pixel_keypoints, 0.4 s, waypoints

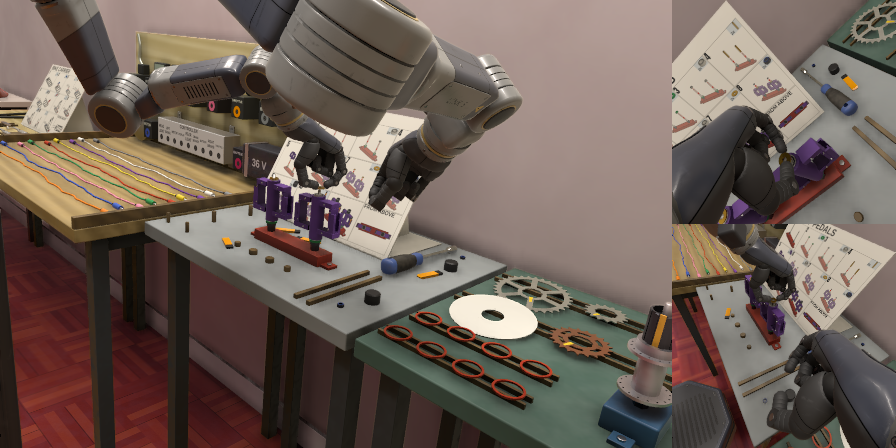R 50 -28 805, -55 79 27, 4 -30 95, 14, tips 17 26 106, 17 67 108, 6 43 74, -10 40 66, -21 39 59. L -30 -62 1020, -7 95 31, -79 14 -59, 5, tips 18 -33 107, 20 -60 108, 6 -45 63, -10 -43 56, -22 -42 51. Base. Camera 390, 9 -95 -30

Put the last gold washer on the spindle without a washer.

R582367500533476497533466503t500500500m500500500r500500499l500500500 L486361504478459506487457503t500489494i501511494m500500500r500501500l500500500 B500500500
